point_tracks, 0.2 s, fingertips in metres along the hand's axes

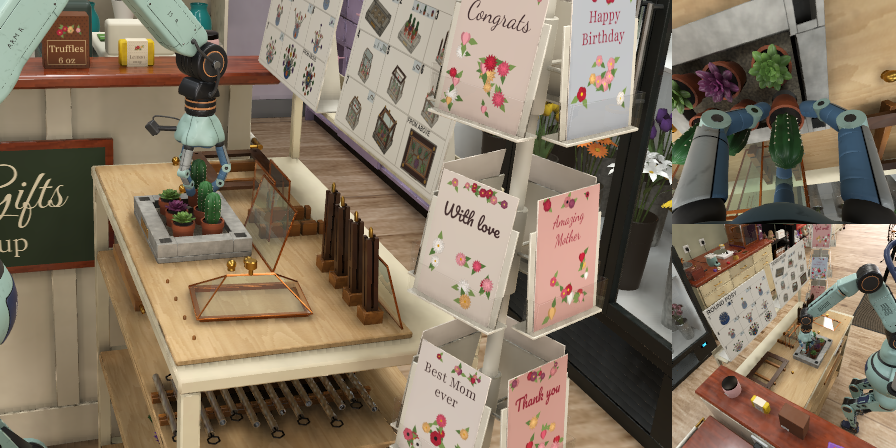R -271 -75 1923, -8 92 38, 41 -32 86, 37, tips 0 -26 146, 25 14 146, -23 13 146. Base. Camera 1617, 7 -92 -38
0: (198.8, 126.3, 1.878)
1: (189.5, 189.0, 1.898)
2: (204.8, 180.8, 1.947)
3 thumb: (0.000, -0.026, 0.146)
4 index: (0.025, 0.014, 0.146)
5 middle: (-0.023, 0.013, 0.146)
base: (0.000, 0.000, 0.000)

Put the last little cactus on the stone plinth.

0: (198.9, 132.4, 1.882)
1: (191.7, 193.8, 1.909)
2: (203.0, 187.6, 1.945)
3 thumb: (0.000, -0.014, 0.141)
4 index: (0.008, 0.005, 0.139)
5 middle: (-0.006, 0.003, 0.138)
